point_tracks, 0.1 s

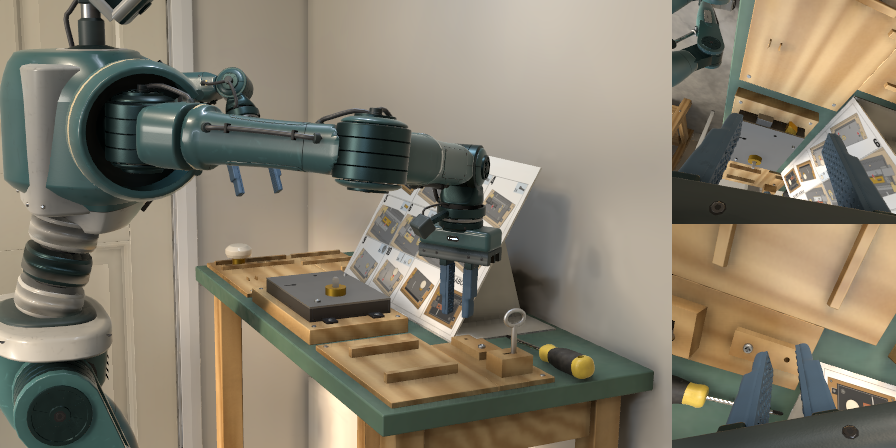R 178 121 1488, -1 98 21, -84 -12 54, 21. L -146 -69 1912, 24 94 -23, 86 -9 51, 69. Base. Camera 477, 0 -98 -20
0: (459.7, 225.5, 1.464)
1: (469.5, 308.1, 1.477)
2: (444.1, 303.4, 1.499)
10: (243.6, 127.6, 1.941)
11: (278.4, 184.7, 1.935)
12: (236.1, 188.2, 1.890)
base: (0.000, 0.000, 0.000)

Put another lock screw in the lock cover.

0: (479.2, 239.0, 1.452)
1: (490.5, 321.0, 1.471)
2: (462.0, 318.6, 1.482)
10: (243.6, 128.1, 1.941)
11: (278.3, 185.2, 1.935)
12: (236.0, 188.6, 1.890)
